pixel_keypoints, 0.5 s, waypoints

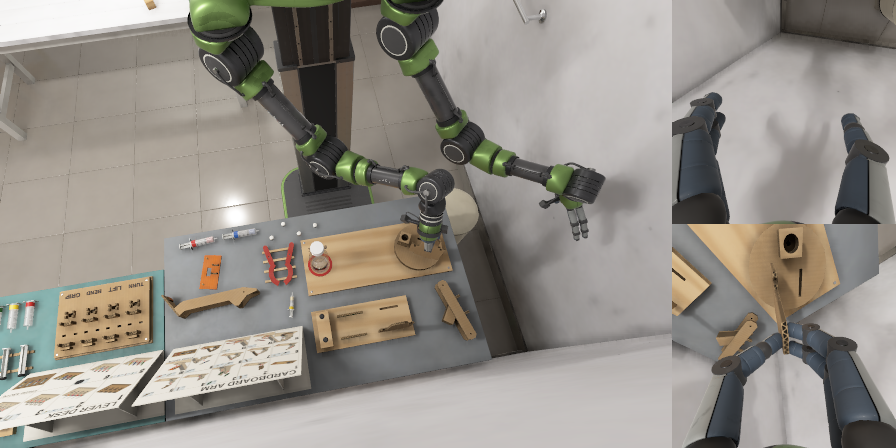R 288 46 1145, 27 34 90, 31 -92 25, 0, tips 0 -8 144, 12 9 146, -12 9 146. L 719 -22 1186, 41 57 71, -10 -75 66, 126, tips 0 75 145, 12 -74 147, -12 -74 147. Base. Camera 2096, -1 -37 -93

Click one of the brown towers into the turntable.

R593500507594524507596515507t500524486i500476487m500476486 L731452499 B500500500
